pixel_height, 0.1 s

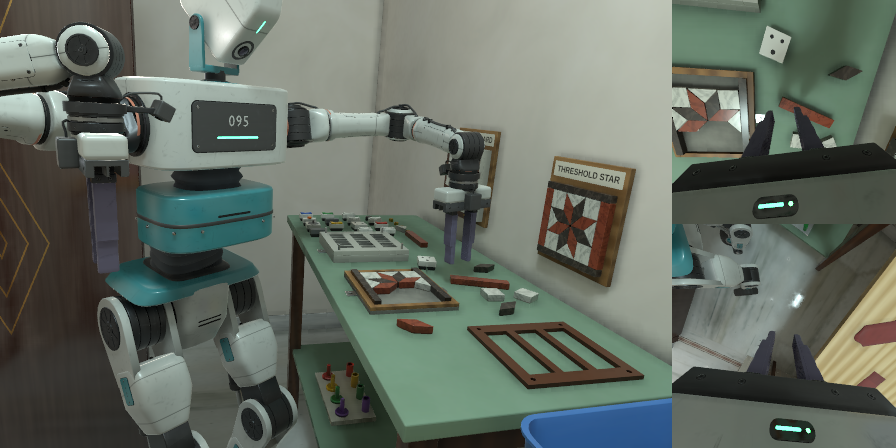R -296 211 580, 0 100 0, 57 0 -83, 33. L 307 322 1027, 5 100 2, 90 -6 43, 38. Base. Camera 392, 1 25 97, 100 -6 0

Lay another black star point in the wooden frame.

R104257180 L466252070500460501500 B500500500
